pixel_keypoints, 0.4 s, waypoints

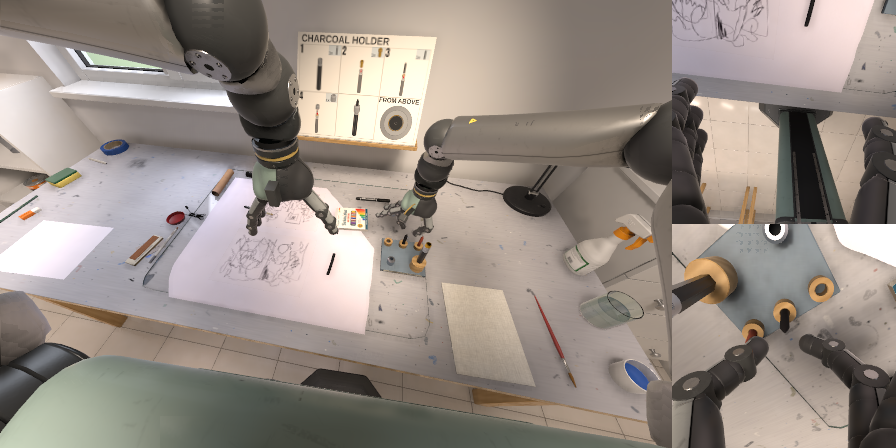R 228 14 695, 0 64 77, -77 -49 41, 24, tips 0 -22 145, 23 101 130, 0 20 146, -23 100 132. L -80 -1 427, 0 64 77, 99 10 -8, 126, tips 0 76 145, 23 -74 147, 0 -74 147, -23 -74 147. Base. Camera 650, 0 -64 -77

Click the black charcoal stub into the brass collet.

R583464505577510507567502501t500501500i500502499m500500500r500502497 B500500500
